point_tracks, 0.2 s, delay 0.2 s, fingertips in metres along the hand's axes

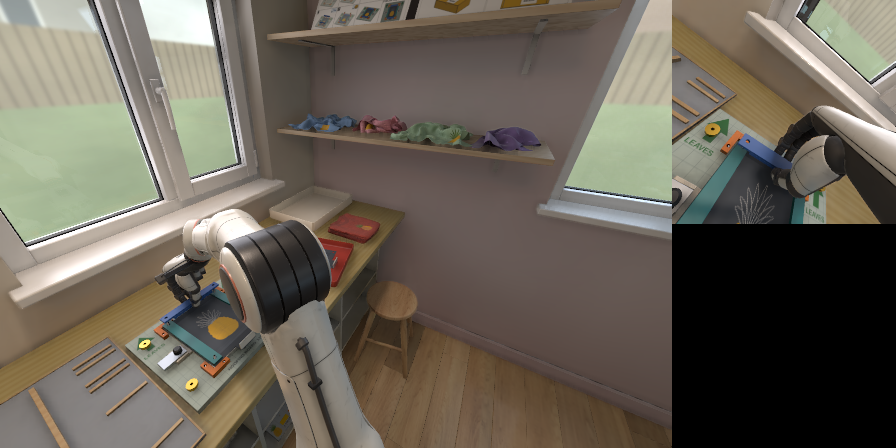R -441 229 786, -1 87 49, -86 -26 44, 19, tips 21 46 176, 33 87 178, 9 87 178, -15 60 80, -31 59 72. Base. Camera 1452, 0 -87 -49
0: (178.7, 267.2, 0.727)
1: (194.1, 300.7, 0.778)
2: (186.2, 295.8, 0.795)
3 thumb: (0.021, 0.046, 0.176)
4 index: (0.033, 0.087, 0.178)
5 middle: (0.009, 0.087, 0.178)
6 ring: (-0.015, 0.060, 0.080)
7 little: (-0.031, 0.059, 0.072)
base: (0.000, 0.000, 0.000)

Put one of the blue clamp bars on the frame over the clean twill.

0: (179.5, 269.7, 0.728)
1: (192.8, 302.0, 0.782)
2: (187.9, 298.9, 0.792)
3 thumb: (0.023, 0.069, 0.169)
4 index: (0.032, 0.075, 0.174)
5 middle: (0.008, 0.076, 0.174)
6 ring: (-0.015, 0.061, 0.079)
7 little: (-0.030, 0.059, 0.073)
